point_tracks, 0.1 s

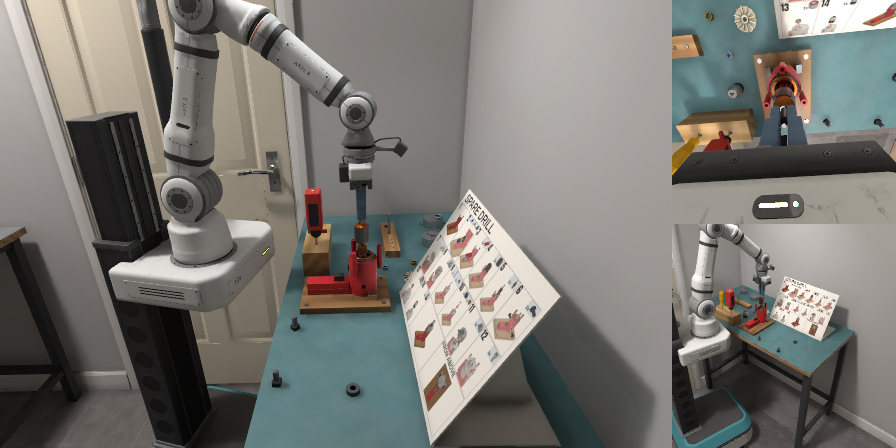R 57 -25 919, 5 92 39, -3 40 -92, 8. Camera 564, -5 -92 -39
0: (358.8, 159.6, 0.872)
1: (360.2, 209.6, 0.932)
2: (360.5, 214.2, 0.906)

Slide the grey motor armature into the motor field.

0: (358.7, 162.9, 0.874)
1: (360.2, 213.2, 0.930)
2: (360.5, 216.6, 0.912)
